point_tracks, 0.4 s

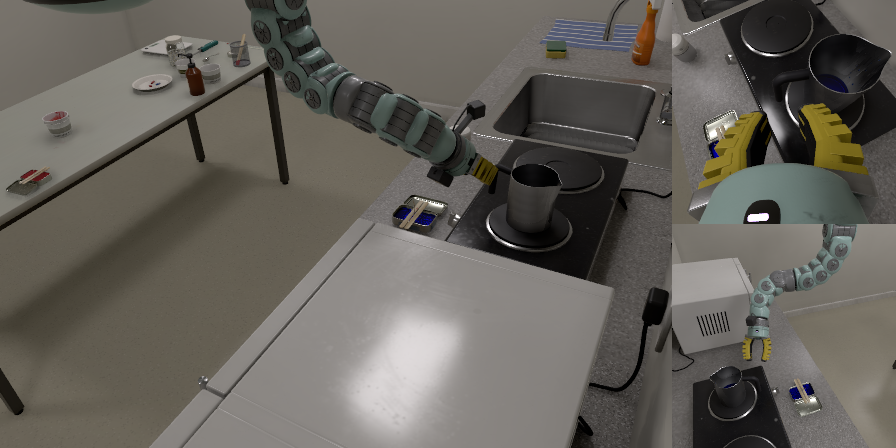R 260 -101 1067, 64 25 72, 62 38 -68, 31. Camera 762, -8 -81 -58
0: (441.7, 146.3, 0.980)
1: (464.1, 164.2, 1.085)
2: (485.5, 172.8, 1.050)

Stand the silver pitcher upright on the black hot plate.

0: (429.4, 138.5, 0.940)
1: (445.8, 153.8, 1.058)
2: (484.6, 169.6, 0.997)
